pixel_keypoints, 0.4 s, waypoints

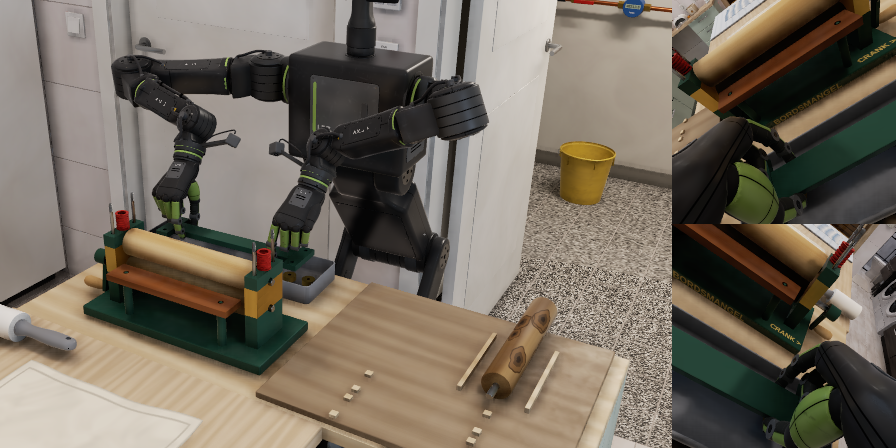R -310 9 1664, 8 93 37, -45 36 -82, 17, tips 17 24 124, 22 68 126, 6 44 63, -10 41 57, -22 41 52. L -101 57 1575, -14 88 46, 43 -37 83, 17, tips 18 -23 124, 25 -68 125, 6 -44 64, -10 -41 57, -22 -41 52. Base. Camera 1648, 3 -90 -42

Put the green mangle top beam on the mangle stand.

R337371469349455466343460473t504532488i498471488m500501499r499502498l500501499 L452407468447490466441497473t504469489i495530487m500499499r499499498l500500499 B500500500
